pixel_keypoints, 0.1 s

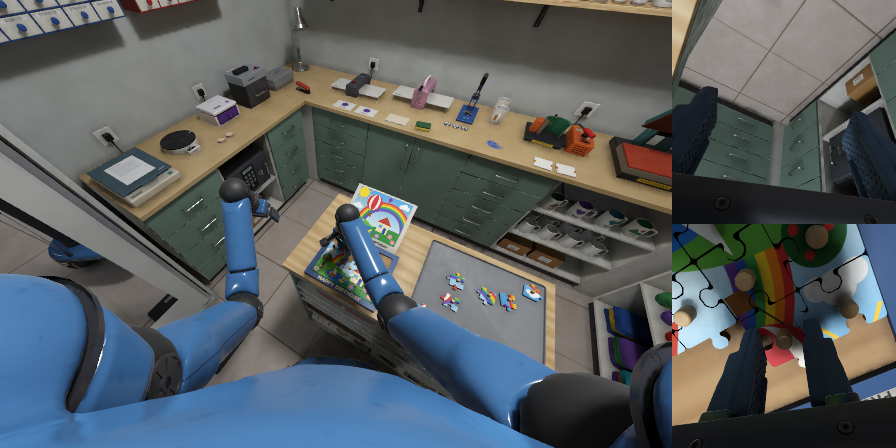R 35 105 886, 0 59 80, -65 -61 45, 30. L -270 -27 831, 4 28 96, -99 -10 7, 94. Base. Camera 822, 0 -59 -81

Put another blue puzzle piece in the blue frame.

R513512483516544485507532485 B500500500
